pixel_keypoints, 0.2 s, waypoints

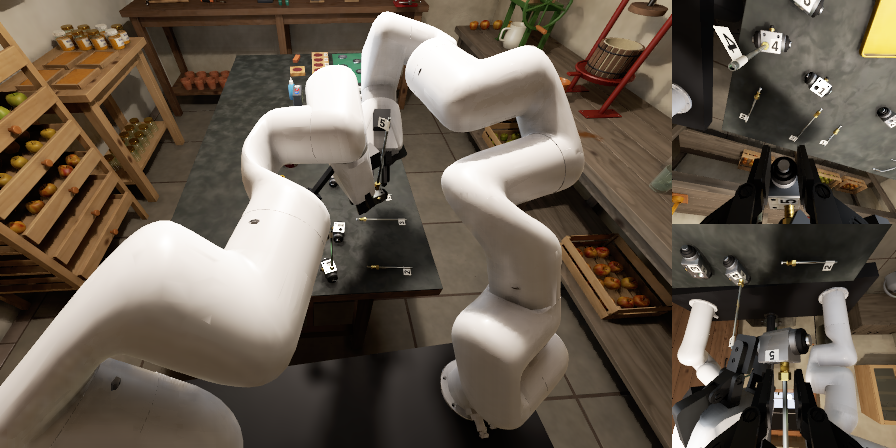R 90 -107 617, -1 100 -5, 100 1 0, 20. L 50 -53 623, 21 53 82, -46 -69 56, 26. Camera 661, 0 -63 -77

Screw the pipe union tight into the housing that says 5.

R546344501537424501547425499 L512404499520457487524466511
